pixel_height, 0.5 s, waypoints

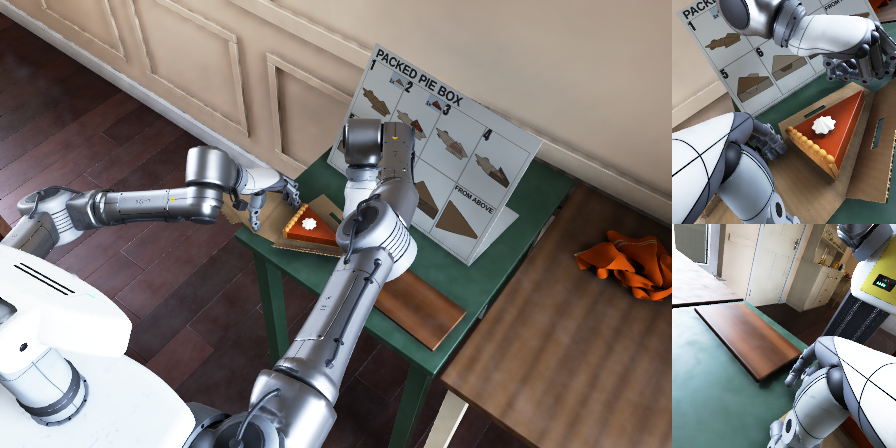R 93 1050 741, 22 97 -13, -29 -6 -96, 28, tips 15 20 122, 17 81 124, 7 47 81, -11 43 71. L -119 1042 815, 11 99 -8, -74 3 -67, 83, tips 10 -1 134, 25 -100 135, 7 -101 135, -11 -101 131. Camera 1060, 1 80 60, 100 -1 0

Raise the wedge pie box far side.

R369248002500500500501t500500500i500500500m500500500r500500501 L274217008499500500485t501496501i500500500m500505500r500500500
